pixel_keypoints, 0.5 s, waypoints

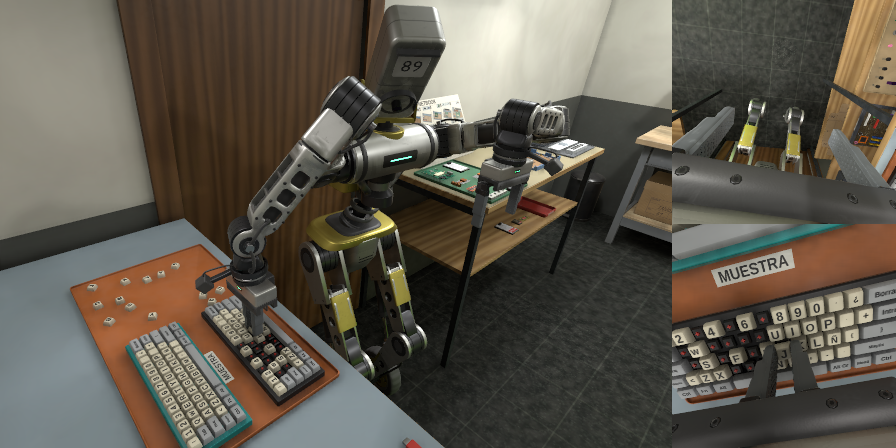R -167 206 811, -4 88 47, -67 -37 64, 17. L 342 -21 861, -4 88 47, -82 24 -52, 110. Base. Camera 619, 4 -88 -47

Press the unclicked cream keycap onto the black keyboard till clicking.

R413576498423658492411637504 L670405500 B500500500
